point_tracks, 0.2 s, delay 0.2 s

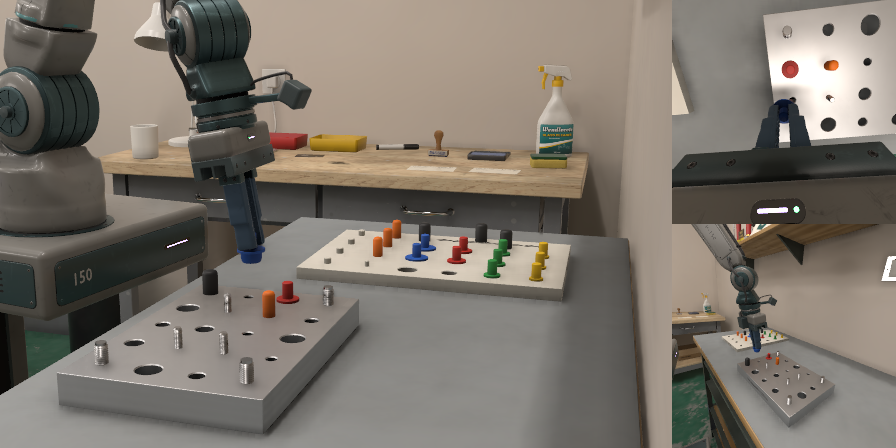R -95 14 952, 17 97 16, -31 21 -93, 10. Camera 315, 0 -98 -22
0: (227.6, 127.3, 0.933)
1: (254.3, 232.3, 0.966)
2: (243.2, 238.4, 0.938)

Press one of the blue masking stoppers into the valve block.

0: (162.1, 141.9, 0.887)
1: (189.8, 252.9, 0.916)
2: (180.7, 257.6, 0.897)
